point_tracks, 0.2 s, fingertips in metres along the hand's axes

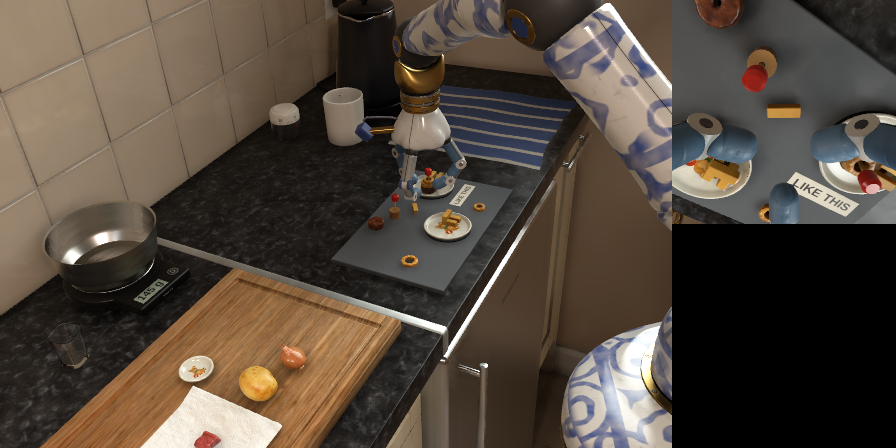R 143 -57 1158, 9 83 55, 48 -52 71, 34, tips 0 -25 132, 22 12 132, -21 12 132. Base. Camera 659, -9 -83 -56
0: (419.6, 122.5, 1.092)
1: (414.8, 196.4, 1.139)
2: (427.5, 180.6, 1.177)
3 thumb: (0.000, -0.025, 0.132)
4 index: (0.022, 0.012, 0.132)
5 middle: (-0.021, 0.012, 0.132)
base: (0.000, 0.000, 0.000)

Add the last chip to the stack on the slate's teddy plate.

0: (419.8, 127.8, 1.097)
1: (414.9, 201.2, 1.144)
2: (427.6, 185.3, 1.182)
